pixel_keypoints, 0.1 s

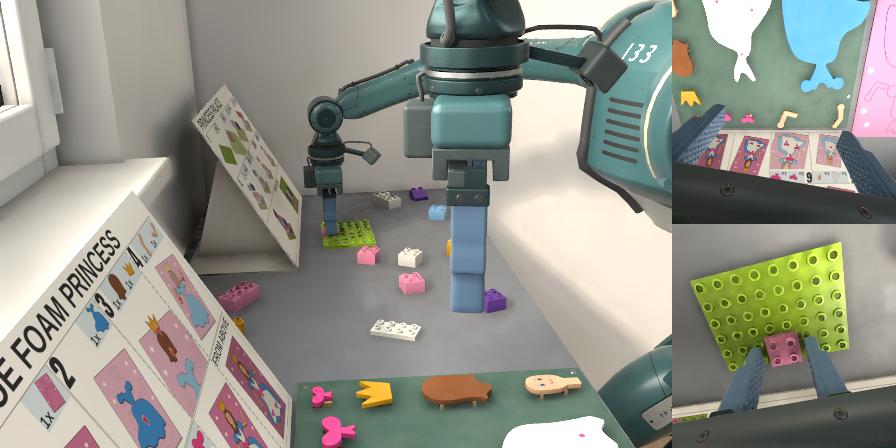R -11 0 1346, 5 94 33, 7 33 -94, 41. L 96 25 509, 4 95 32, -19 33 -93, 110. Base. Camera 461, -4 -95 -32

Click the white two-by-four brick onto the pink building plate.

R490408500493490504494508496 L635300500 B500500500
